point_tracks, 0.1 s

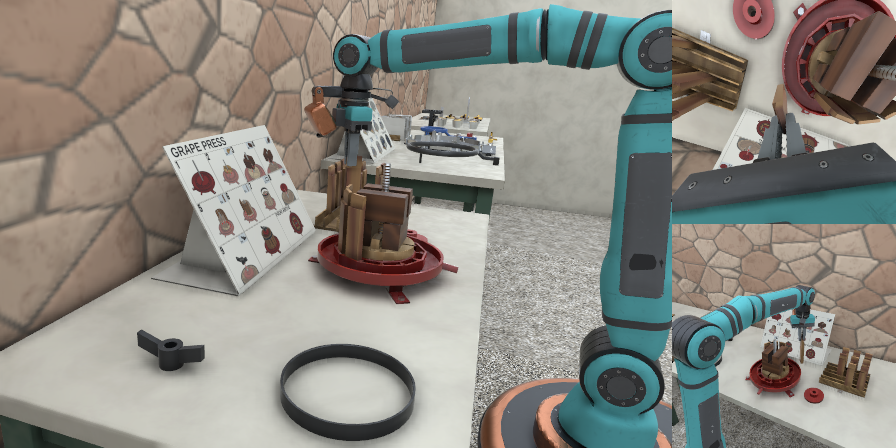R 33 -145 1135, -6 95 31, 30 31 -90, 8. Base. Camera 418, 5 -95 -30
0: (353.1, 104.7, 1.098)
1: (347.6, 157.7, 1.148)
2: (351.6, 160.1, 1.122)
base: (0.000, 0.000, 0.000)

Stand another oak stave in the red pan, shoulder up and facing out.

0: (351.9, 107.1, 1.055)
1: (345.3, 162.6, 1.098)
2: (351.5, 164.2, 1.084)
